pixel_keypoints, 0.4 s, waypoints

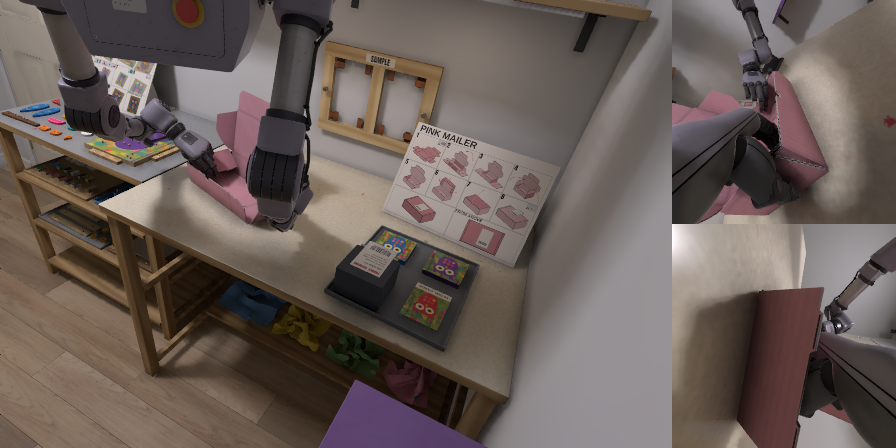R -191 -87 1212, 8 -4 100, -97 -23 7, 0, tips 11 39 123, 21 51 126, 5 54 125, -12 43 56, -28 40 51. L -422 -168 1294, 24 66 71, -80 -29 53, 47, tips 10 -17 125, 23 -80 128, 5 -78 130, -12 -45 57, -28 -41 51. Base. Camera 676, 12 -82 -56

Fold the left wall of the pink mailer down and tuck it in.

R426456501441459501434457501t509532484i498480491m500478486r500500500l500500500 L349376501364419496374423501t509456485i500504500m500508498r500502499l500500500 B500500500
